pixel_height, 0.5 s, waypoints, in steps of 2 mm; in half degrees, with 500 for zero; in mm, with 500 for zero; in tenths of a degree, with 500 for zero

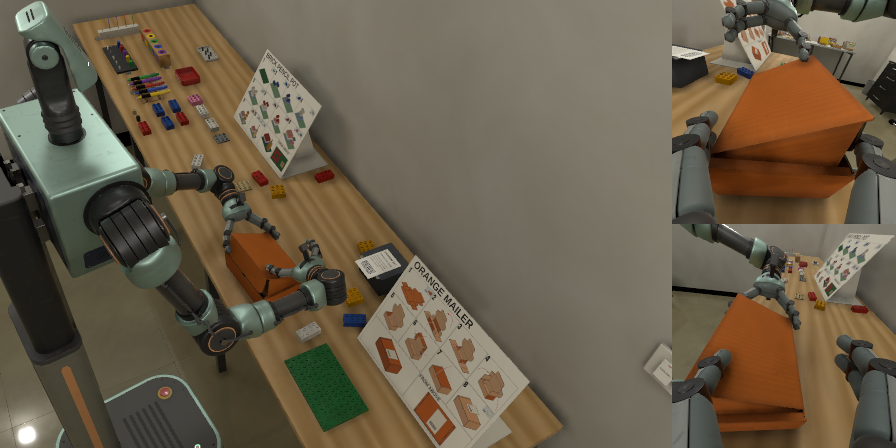R -45 1248 1165, -47 40 79, 82 -13 56, 116, tips 0 -68 145, 12 65 146, -12 65 146. L -164 1309 1272, 49 31 -81, -83 -12 -55, 126, tips 0 78 142, 12 -78 144, -12 -82 142. Base. Camera 2158, 4 69 72, 100 -6 0

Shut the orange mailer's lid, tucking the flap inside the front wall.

R290256454500500499499t500501500i500500500m500500500 L251242424498499502496t500496502i500504502m500512506 B500499500
